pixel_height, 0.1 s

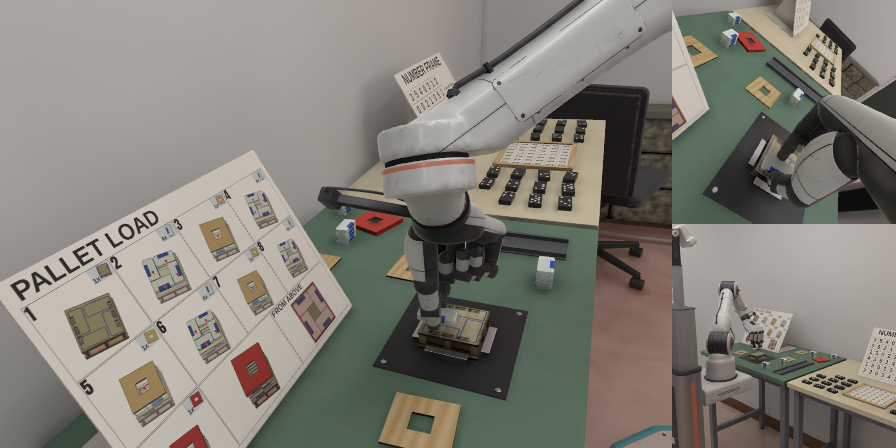R 106 412 590, -1 100 0, 41 0 91, 10, tips 21 43 176, 22 85 178, 9 63 89, -14 60 80, -31 60 72. Base. Camera 483, -4 42 91, 100 9 0

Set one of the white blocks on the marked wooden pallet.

R439310068499504500490t501511497i501490497m500500500r500500500l501500500 B500500500
